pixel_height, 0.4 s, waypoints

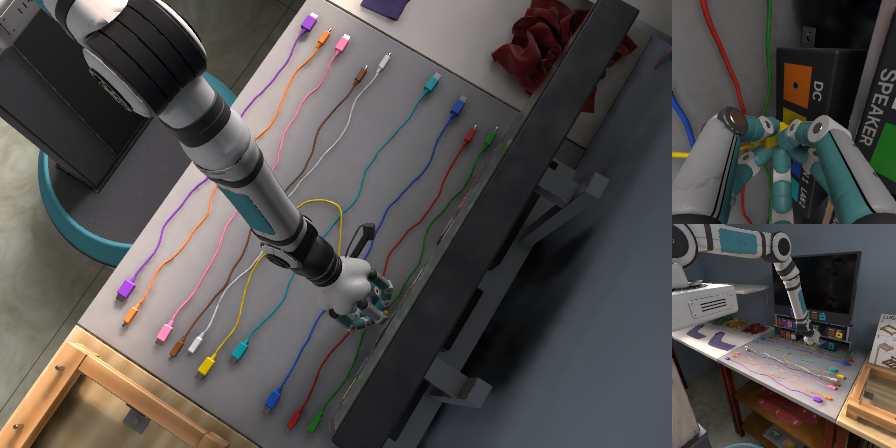R 79 1229 122, 57 74 -36, -4 -41 -91, 10, tips 0 -21 145, 5 -5 138, 5 7 140, -7 6 140, -19 -1 145. Base. Camera 1274, 1 98 22, 100 -1 0

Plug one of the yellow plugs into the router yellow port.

R378313047507500494490t500514492i497504498m496494496r506495495l518491492 B500500500
